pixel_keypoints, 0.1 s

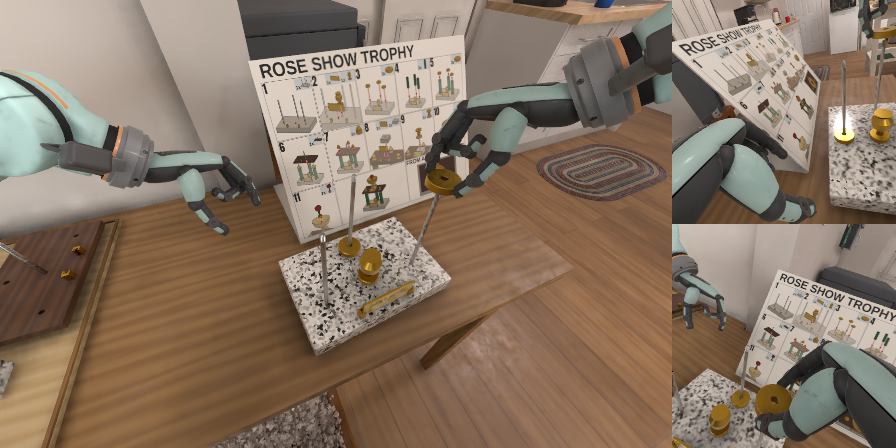R 121 -55 276, -44 75 49, -45 -65 61, 21, tips 13 15 105, 13 59 106, 5 38 55. L -134 -16 343, 44 76 48, -48 65 -59, 33, tips 12 -8 104, 12 -70 106, 6 -37 62. Base. Head 0 21. Camera 371, 0 -68 -74

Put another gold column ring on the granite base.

R694257509615438525599420491t501507499i501493499m500500500 L338360500388502496417463504t500500500i500500500m500500500 B500500500
